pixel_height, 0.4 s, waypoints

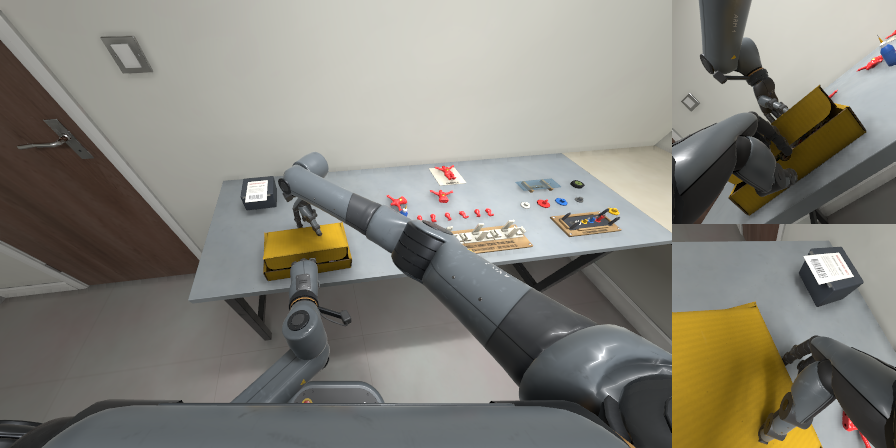R -86 576 462, 27 86 -42, -58 50 64, 59, tips 16 -6 124, 28 95 126, 6 44 75, -13 40 67. L -74 587 305, -8 87 48, 13 49 -86, 9, tips 17 -30 124, 25 -67 126, 6 -44 75, -13 -40 66. Base. Head 0 50. Camera 645, 0 77 64, 100 0 0

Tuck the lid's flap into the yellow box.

R309228070499499499499t500500500i500497500m500500500r500500500 L308265065516500503511t500506500i501489500m500500500r500500500 B500500500
